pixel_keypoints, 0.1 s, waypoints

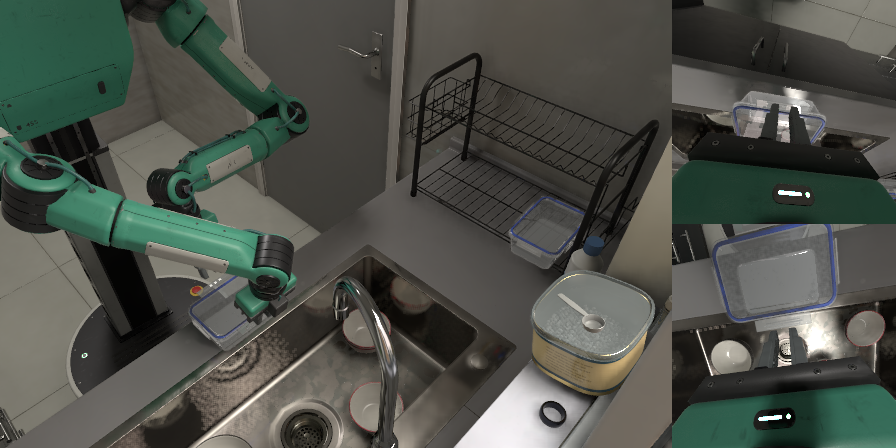R -147 180 1076, -19 57 80, 70 -49 51, 16. L -277 99 1172, 23 83 51, 70 -51 50, 16. Camera 963, -2 -73 -68

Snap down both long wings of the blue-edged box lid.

R431604518420652517434636516 L356511515382572514369585514
